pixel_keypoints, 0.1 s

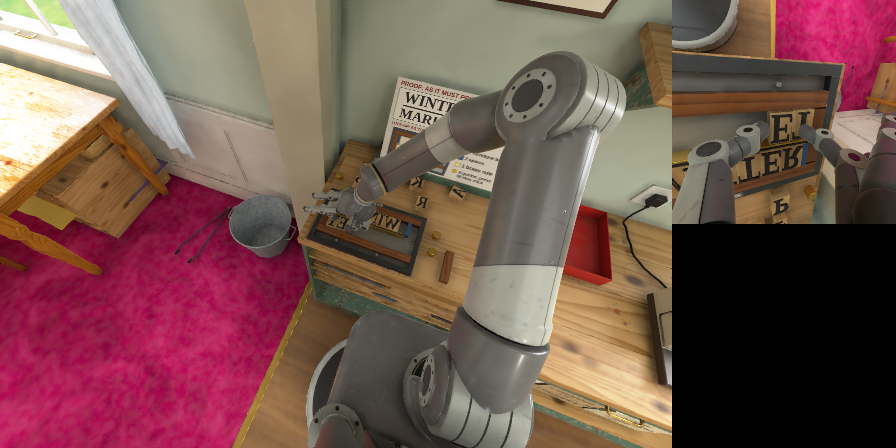R 24 -10 953, -30 37 88, -88 -47 -10, 39, tips 0 -32 176, 30 123 158, 0 30 178, -30 120 161. Base. Camera 877, 0 -50 -87

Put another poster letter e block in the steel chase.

R518471501512499500499489501t500499500i500501500m500500500r500504496 B500500500
